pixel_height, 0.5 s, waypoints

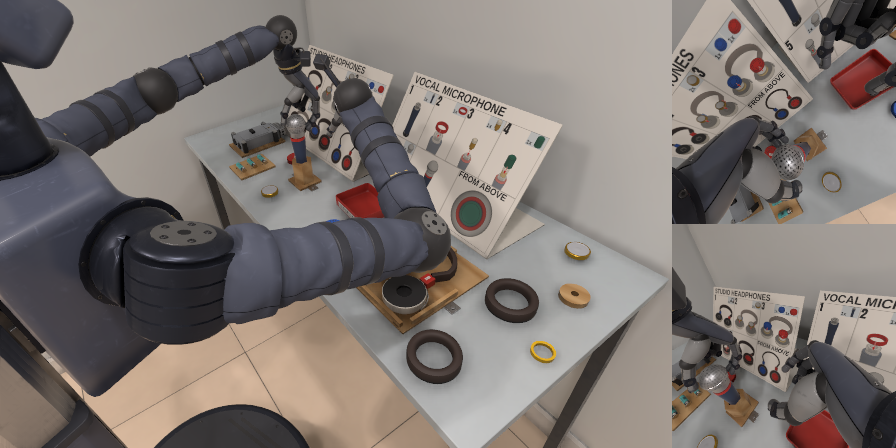R -28 429 905, -49 74 45, 67 0 74, 29, tips 15 16 124, 15 78 126, 6 44 74, -10 40 66, -22 39 60. L -143 454 1003, -42 89 -20, -74 -46 -50, 59, tips 15 -9 124, 24 -83 125, 7 -84 126, -10 -40 62, -22 -40 56. Base. Camera 637, -5 62 78, 100 9 0

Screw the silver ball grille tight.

R339126208500500500501t500499500m499500500r500500500l500500500 L295122182500380500500t500500500i500500500m500500500r500500503l500500503
